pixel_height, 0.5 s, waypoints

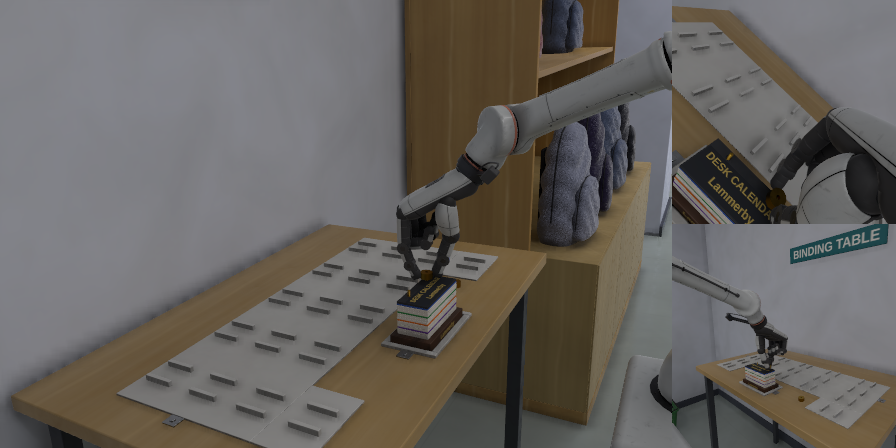R 149 440 1107, -1 100 -1, -95 0 31, 5, tips 13 48 177, 28 85 179, 9 63 100, -14 58 89, -30 57 80. Base. Camera 542, -1 30 95, 100 5 0

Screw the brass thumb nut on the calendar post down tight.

R425268101500500500507t508494500i494505500m500500499r500500499l500500500 B500500500
